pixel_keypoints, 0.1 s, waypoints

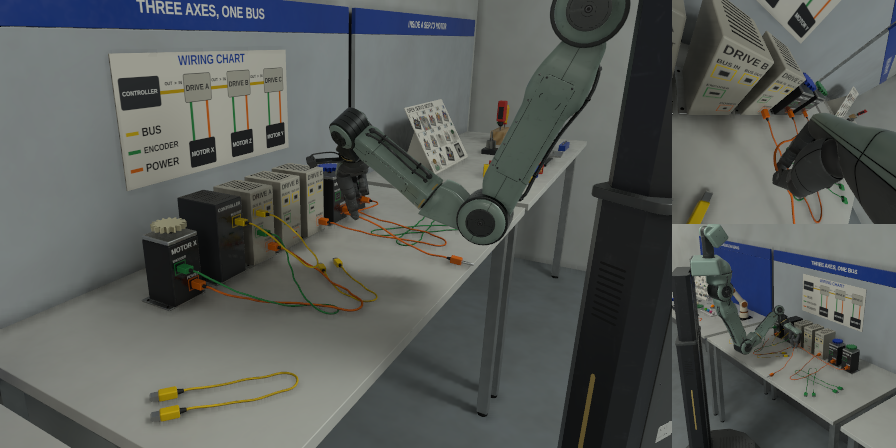R 46 -32 1344, 19 92 33, -7 -33 94, 0, tips 20 47 149, 23 64 151, 8 54 76, -14 52 67. Base. Camera 521, 0 -95 -32

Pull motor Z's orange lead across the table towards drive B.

R498419507504490504504484509t501515495i502484494m500500500r500500500 B500500501
